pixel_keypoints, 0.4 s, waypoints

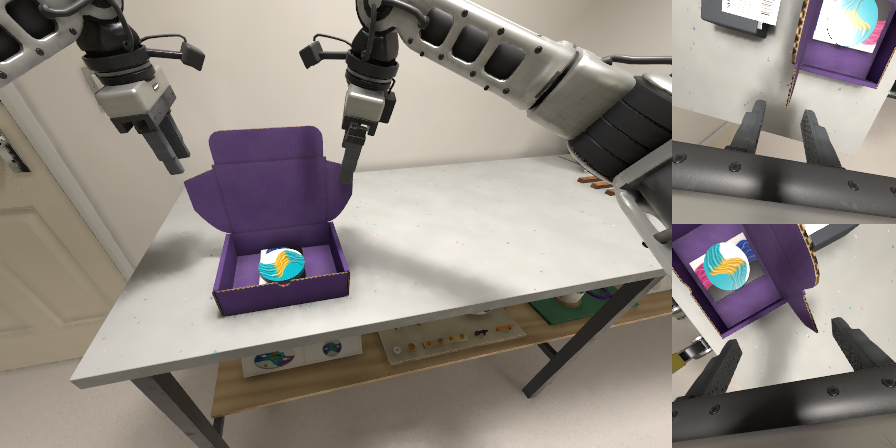R 19 -114 438, -20 67 71, 7 -71 70, 99. L -261 -108 422, 7 69 72, 20 70 -69, 40. Base. Head -11 36. Camera 388, 0 -81 -58

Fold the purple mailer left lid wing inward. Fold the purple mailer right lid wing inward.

R530274591518396622511371521 L295282500338416500346388500 B500500500 E500500
